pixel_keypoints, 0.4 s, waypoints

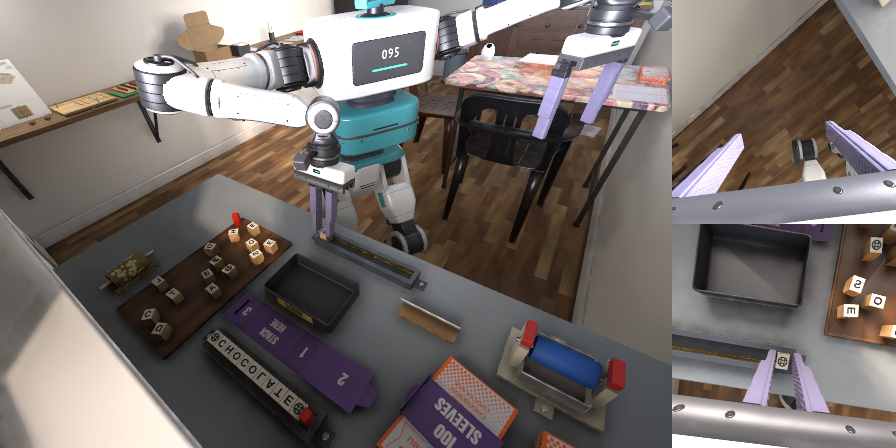R -29 9 718, -2 84 55, -82 -33 47, 26. L 482 -211 638, 8 75 66, -92 31 -25, 128. Camera 526, -8 -75 -66

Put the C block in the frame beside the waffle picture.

R449432406470506429445504416 L753256501
